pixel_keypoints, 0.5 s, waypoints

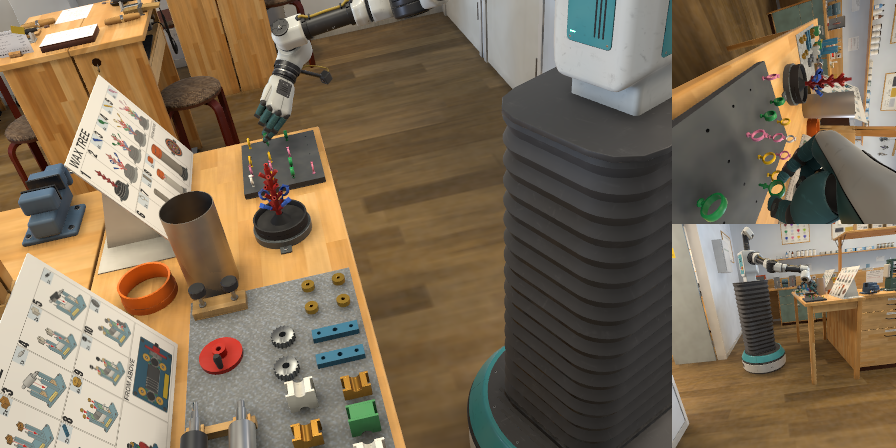R -170 -218 1546, -50 74 45, 14 58 -80, 7, tips 15 31 124, 16 62 126, 7 44 69, -10 41 62, -21 39 56. Base. Camera 1657, -16 -78 -60

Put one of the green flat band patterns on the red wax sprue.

R415322371417400377417405379t501504499i501496499m500500500r500500500l500500500 B500500500
